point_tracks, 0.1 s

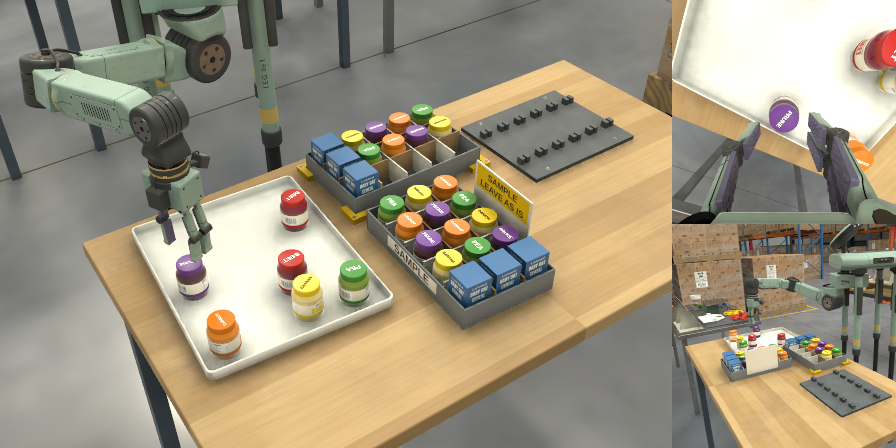R -262 30 1383, 4 78 63, 84 31 -44, 60. Base. Camera 1009, -4 -78 -63
0: (171.9, 184.0, 1.308)
1: (166.2, 232.8, 1.400)
2: (201.3, 247.5, 1.365)
base: (0.000, 0.000, 0.000)

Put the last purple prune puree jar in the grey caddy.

0: (172.9, 187.7, 1.313)
1: (167.1, 236.1, 1.406)
2: (202.1, 250.9, 1.371)
